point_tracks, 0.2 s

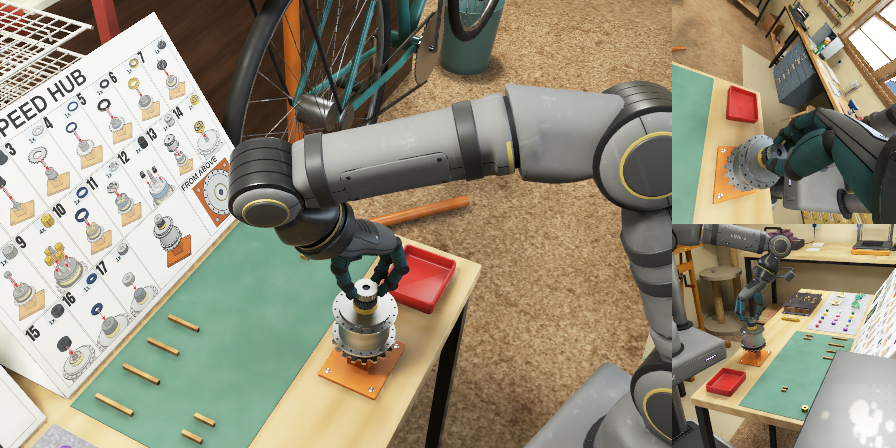R 33 68 795, 0 73 68, 93 -24 27, 18, tips 12 23 104, 20 54 105, 4 54 105. Camera 722, 1 -74 -68
0: (368.6, 202.9, 0.713)
1: (348.6, 289.8, 0.790)
2: (380.5, 280.6, 0.800)
3: (0.012, 0.023, 0.104)
4: (0.020, 0.054, 0.105)
5: (0.004, 0.054, 0.105)

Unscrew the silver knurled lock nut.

0: (369.2, 203.6, 0.713)
1: (356.6, 290.0, 0.790)
2: (373.5, 281.5, 0.799)
3: (0.015, 0.045, 0.097)
4: (0.018, 0.043, 0.102)
5: (0.004, 0.044, 0.101)
